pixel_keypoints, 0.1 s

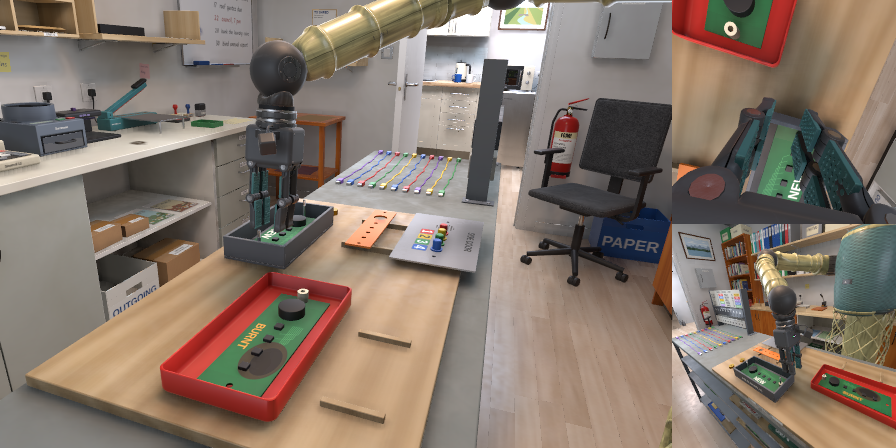R -106 -12 765, -8 97 24, -94 -15 30, 30. Camera 367, 3 -94 -34

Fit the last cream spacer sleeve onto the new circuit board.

R453390450460509433431503435
